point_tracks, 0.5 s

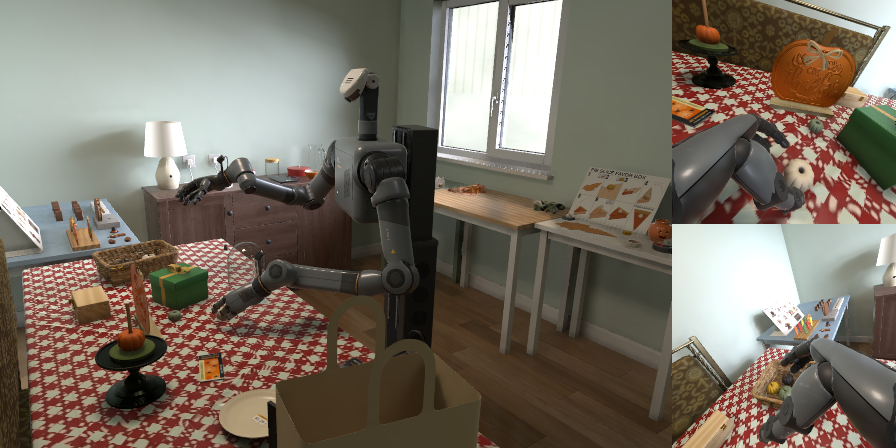R -534 -90 1830, -57 72 -41, -72 -19 67, 84, tips 17 -4 124, 28 96 125, 6 97 124, -17 97 121. L -333 258 1557, -48 50 72, 68 -31 66, 40, tips 17 -7 124, 27 -84 125, 6 -44 74, -13 -40 66. Base. Camera 715, 1 -96 -27
0: (209.1, 175.4, 1.879)
1: (194.6, 200.2, 1.796)
2: (179.5, 195.8, 1.865)
3: (0.017, -0.004, 0.124)
4: (0.028, 0.096, 0.125)
5: (0.006, 0.097, 0.124)
6: (-0.017, 0.097, 0.121)
10: (239.7, 291.5, 1.470)
11: (234.2, 303.1, 1.577)
12: (218.1, 311.3, 1.537)
13: (0.017, -0.007, 0.124)
14: (0.027, -0.084, 0.125)
15: (0.006, -0.044, 0.074)
16: (-0.013, -0.040, 0.066)
base: (0.000, 0.000, 0.000)

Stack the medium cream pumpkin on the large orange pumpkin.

0: (209.2, 175.4, 1.879)
1: (194.6, 200.2, 1.795)
2: (179.5, 195.7, 1.865)
3: (0.017, -0.003, 0.124)
10: (236.5, 297.3, 1.494)
11: (231.4, 308.4, 1.600)
12: (215.4, 316.7, 1.560)
